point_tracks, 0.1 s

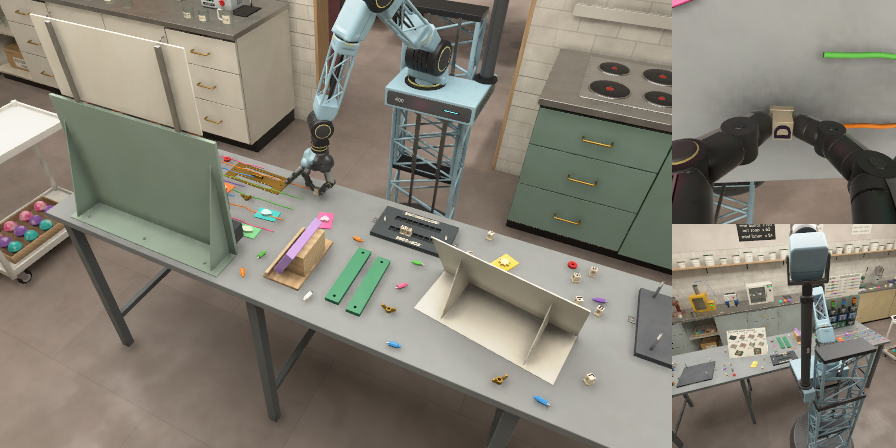R -72 -138 1897, -7 72 69, -88 -37 29, 12, tips 0 -20 176, 30 110 169, 0 15 178, -30 110 169. Base. Camera 1192, -1 -75 -66
0: (317.3, 161.0, 1.814)
1: (319.6, 187.9, 1.892)
2: (312.1, 185.0, 1.902)
3: (0.000, -0.020, 0.176)
4: (0.030, 0.110, 0.169)
5: (0.000, 0.015, 0.178)
6: (-0.030, 0.110, 0.169)
base: (0.000, 0.000, 0.000)

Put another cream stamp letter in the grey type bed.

0: (317.5, 159.1, 1.809)
1: (318.3, 185.7, 1.889)
2: (313.7, 183.8, 1.895)
3: (0.000, -0.014, 0.173)
4: (0.030, 0.105, 0.171)
5: (0.000, 0.004, 0.173)
6: (-0.030, 0.105, 0.171)
